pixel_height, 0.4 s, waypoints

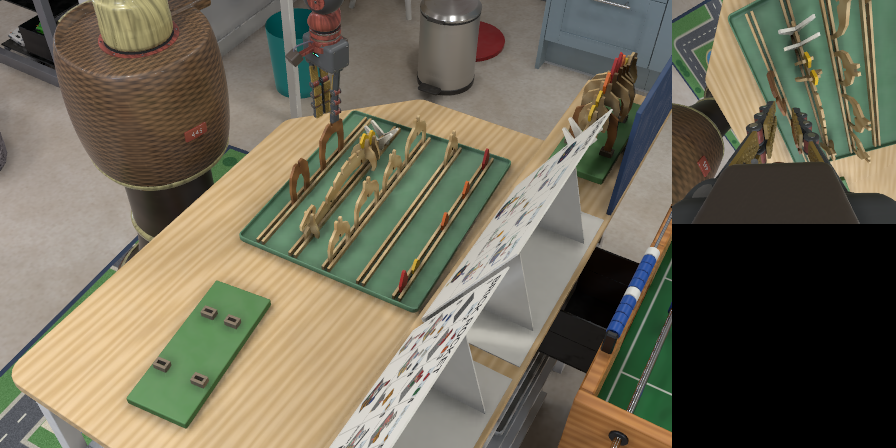R -51 1002 1354, -1 100 0, 66 0 -75, 26. Base. Camera 1171, -2 71 71, 100 3 0

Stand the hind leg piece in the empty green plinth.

R329107164501467500500 B500500500
